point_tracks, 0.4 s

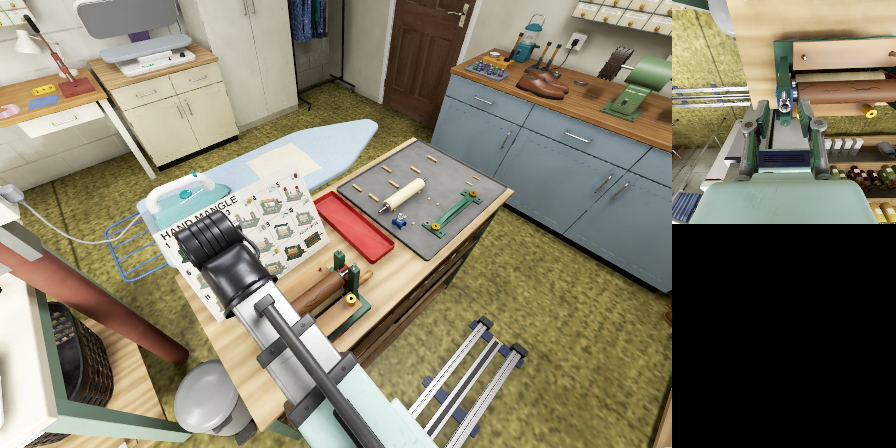R -180 171 569, 0 65 76, 76 -50 42, 37. Base. Head 50 50. Camera 778, 0 -64 -77
0: (231.1, 277.1, 0.477)
1: (235.4, 314.7, 0.557)
2: (260.0, 297.2, 0.581)
base: (0.000, 0.000, 0.000)
head: (0.874, 0.874)

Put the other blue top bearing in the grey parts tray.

0: (239.2, 290.9, 0.518)
1: (242.1, 324.2, 0.597)
2: (264.8, 307.5, 0.621)
